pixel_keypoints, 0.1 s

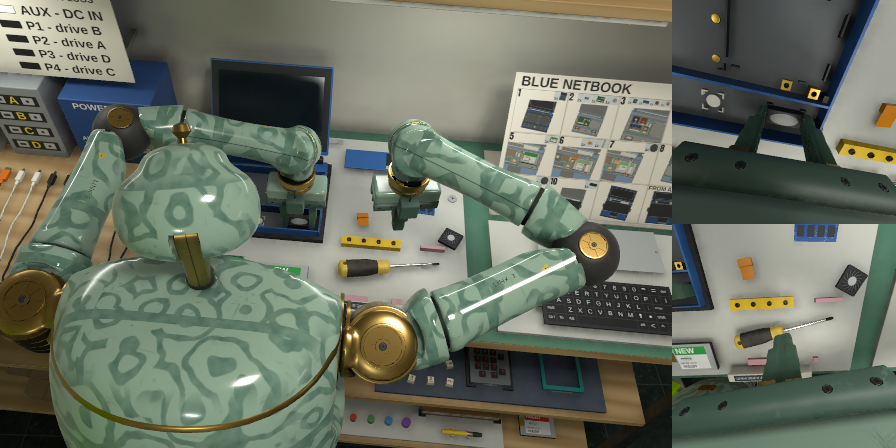R 114 -3 1090, -4 55 83, 100 -5 8, 0. L -76 -8 1213, -2 59 81, 100 7 -3, 43. Base. Camera 1842, 3 -60 -80

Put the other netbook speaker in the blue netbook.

R570437500 L459437503473495503448492503 B500500500
